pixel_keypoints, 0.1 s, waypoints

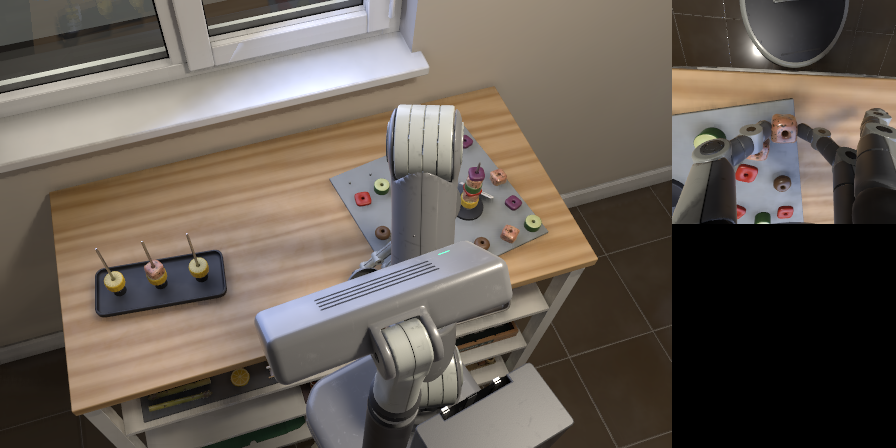R 165 116 1558, -10 56 82, -95 19 -25, 31, tips 0 -28 176, 30 111 168, 0 26 178, -30 113 167. Base. Camera 2266, 0 -54 -84

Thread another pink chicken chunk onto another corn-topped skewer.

R548514475547556476532561478t500508498i500498501m500489497r500495503 B500500500
